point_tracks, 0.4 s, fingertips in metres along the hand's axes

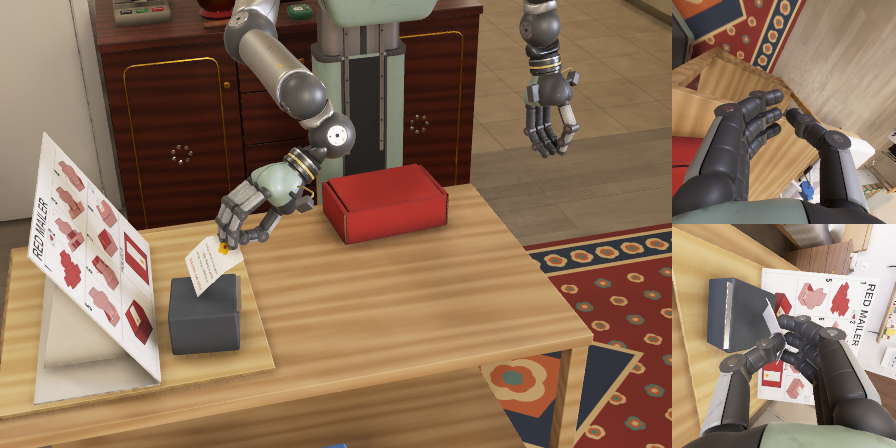R -170 20 1445, -70 71 -9, -49 -57 -66, 0, tips 0 -6 143, 23 2 145, 0 7 146, -23 -1 143. L 429 -151 1752, 19 94 27, 60 10 -79, 4, tips 0 12 145, 23 -10 146, 0 -10 147, -23 -9 146. Base. Camera 934, -2 -86 -51
0: (282.2, 183.1, 1.456)
1: (233.1, 239.0, 1.452)
2: (226.1, 232.1, 1.439)
3 thumb: (0.000, -0.006, 0.143)
4 index: (0.023, 0.002, 0.145)
5 middle: (0.000, 0.007, 0.146)
6 ring: (-0.023, -0.001, 0.143)
10: (547.0, 84.7, 1.720)
11: (559.8, 145.6, 1.743)
12: (550.1, 145.2, 1.762)
13 thumb: (0.000, 0.012, 0.145)
14 index: (0.023, -0.010, 0.146)
15 middle: (0.000, -0.010, 0.147)
16 ring: (-0.023, -0.009, 0.146)
base: (0.000, 0.000, 0.000)

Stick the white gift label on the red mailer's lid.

0: (279.9, 172.3, 1.446)
1: (230.4, 228.6, 1.441)
2: (223.3, 221.5, 1.428)
3 thumb: (0.000, 0.003, 0.138)
4 index: (0.023, 0.000, 0.144)
5 middle: (0.000, -0.004, 0.141)
6 ring: (-0.023, -0.002, 0.143)
10: (547.0, 84.7, 1.720)
11: (560.1, 145.5, 1.742)
12: (550.1, 145.1, 1.762)
14 index: (0.023, -0.010, 0.147)
16 ring: (-0.023, -0.010, 0.147)
